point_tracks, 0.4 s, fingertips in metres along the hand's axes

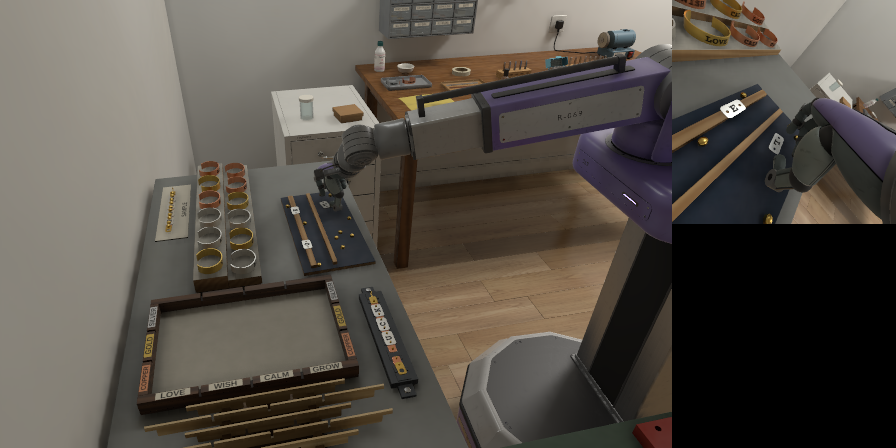R -18 -51 1210, -1 81 59, -46 -53 71, 18, tips 17 22 104, 17 74 105, 6 36 87, -9 31 78, -19 33 70. Base. Camera 652, -1 -83 -56
0: (327.4, 157.4, 1.139)
1: (331.0, 205.5, 1.196)
2: (323.9, 197.6, 1.223)
3 thumb: (0.017, 0.022, 0.104)
4 index: (0.017, 0.074, 0.105)
5 middle: (0.006, 0.036, 0.087)
6 ring: (-0.009, 0.031, 0.078)
7 little: (-0.019, 0.033, 0.070)
base: (0.000, 0.000, 0.000)

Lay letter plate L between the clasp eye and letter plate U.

0: (325.1, 162.0, 1.147)
1: (328.8, 209.6, 1.204)
2: (321.9, 201.6, 1.232)
5 middle: (0.006, 0.036, 0.086)
7 little: (-0.018, 0.033, 0.070)
